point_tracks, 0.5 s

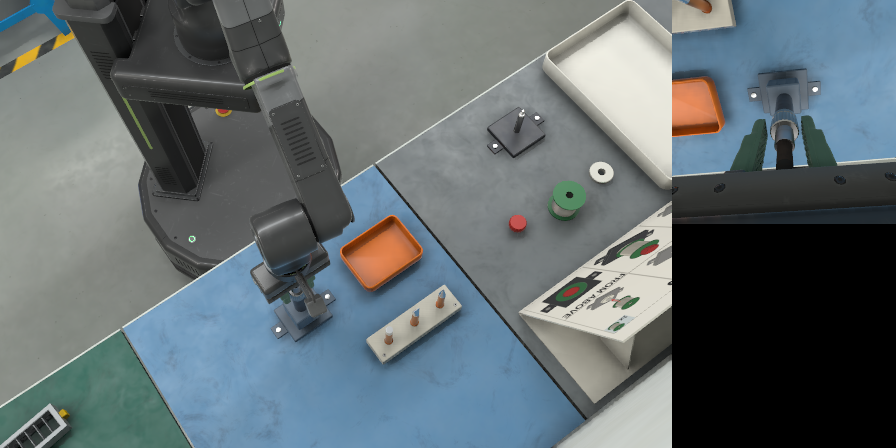R -63 103 1242, 4 40 92, -83 53 -19, 34. Camera 1312, -5 -40 -91
0: (287.9, 260.9, 1.132)
1: (309.4, 278.3, 1.247)
2: (281.2, 296.7, 1.237)

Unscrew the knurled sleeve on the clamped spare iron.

0: (287.5, 261.2, 1.132)
1: (302.1, 280.8, 1.246)
2: (287.8, 294.7, 1.237)
